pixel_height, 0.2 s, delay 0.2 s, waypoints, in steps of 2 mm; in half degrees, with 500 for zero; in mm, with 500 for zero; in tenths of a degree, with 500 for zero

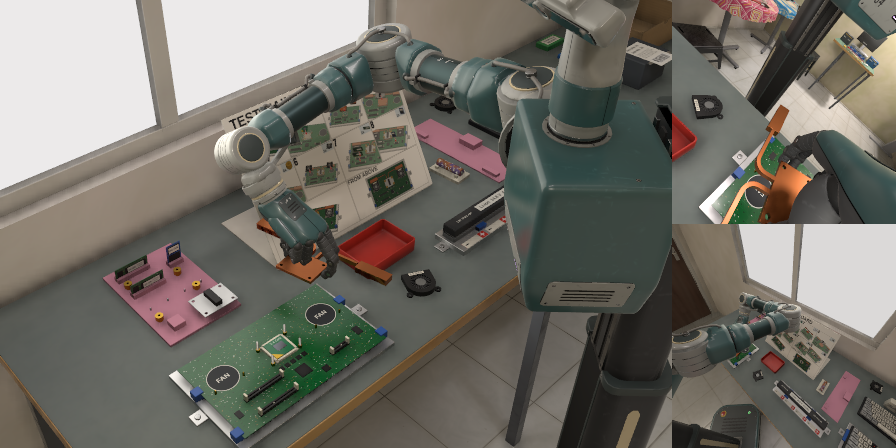R -48 876 994, 3 100 3, 83 -1 -56, 66, tips 15 5 124, 24 86 125, 7 86 125, -10 43 56, -22 42 51. Base. Camera 1802, 0 63 78, 100 0 0

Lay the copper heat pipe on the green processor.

R290284456501433500486t503541492i499479498m499480496r500500500l500500500 B500500500
